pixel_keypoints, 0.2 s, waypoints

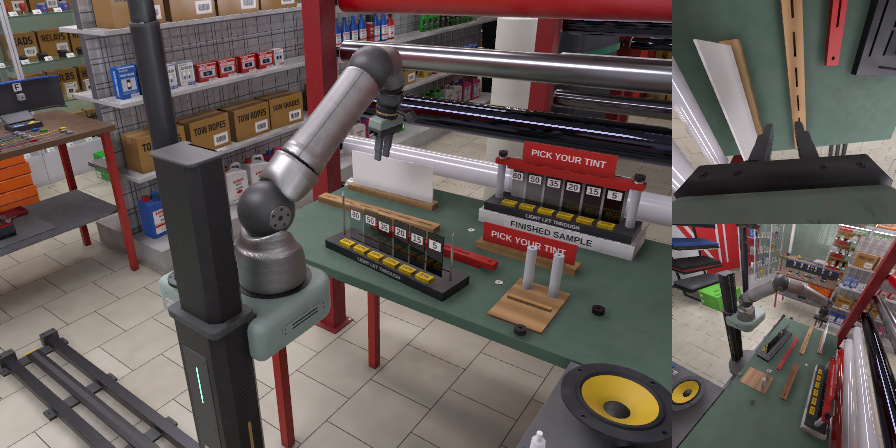R 138 -208 1656, -8 86 50, -65 34 -68, 30. Base. Camera 715, -4 -90 -43

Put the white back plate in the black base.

R556335530555387530545393530
